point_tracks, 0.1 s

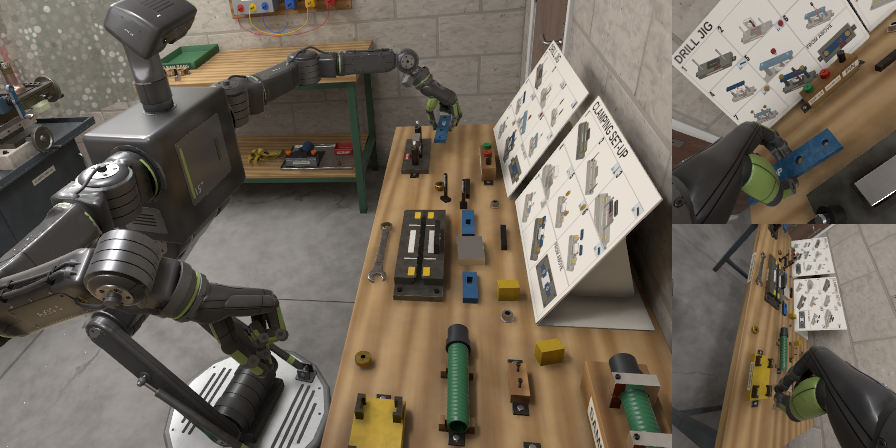R -90 178 671, 37 90 23, 69 -43 59, 0, tips 14 37 123, 19 48 125, 6 44 68, -10 41 60, -22 40 55. L 321 -294 1569, 12 83 55, -96 -5 29, 29, tips 15 -24 124, 24 -68 126, 6 -68 125, -10 -40 58, -21 -40 52. Base. Camera 703, -12 -83 -54
0: (226.0, 279.7, 0.644)
1: (259.1, 366.4, 0.665)
2: (271.0, 357.3, 0.677)
3: (0.014, 0.037, 0.123)
4: (0.019, 0.048, 0.125)
5: (0.006, 0.044, 0.068)
6: (-0.010, 0.041, 0.060)
7: (-0.022, 0.040, 0.055)
10: (442.0, 85.8, 1.503)
11: (434.0, 124.7, 1.576)
12: (450.5, 124.7, 1.562)
13: (0.015, -0.024, 0.124)
14: (0.024, -0.068, 0.126)
15: (0.006, -0.068, 0.125)
16: (-0.010, -0.040, 0.058)
17: (-0.021, -0.040, 0.052)
base: (0.000, 0.000, 0.000)

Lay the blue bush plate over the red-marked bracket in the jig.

0: (225.2, 279.7, 0.644)
1: (258.4, 366.5, 0.665)
2: (270.4, 357.3, 0.677)
3: (0.015, 0.041, 0.122)
4: (0.019, 0.050, 0.125)
6: (-0.010, 0.042, 0.061)
7: (-0.021, 0.040, 0.055)
10: (431.9, 77.3, 1.463)
11: (426.6, 117.7, 1.533)
12: (438.3, 117.6, 1.524)
13: (0.017, -0.045, 0.118)
14: (0.023, -0.057, 0.123)
15: (0.006, -0.059, 0.121)
16: (-0.010, -0.041, 0.058)
17: (-0.021, -0.041, 0.052)
